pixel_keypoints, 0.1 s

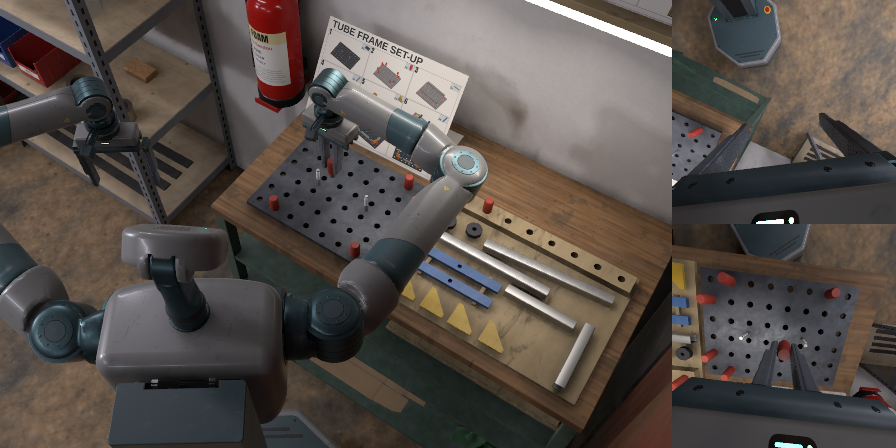R -10 -146 1737, 2 57 82, -80 -48 35, 23. L -485 -105 1628, 2 57 82, -100 3 1, 128. Base. Camera 1510, -2 -56 -82

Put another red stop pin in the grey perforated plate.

R459355506469409507458400505 L276380500259432500322430500 B500500500
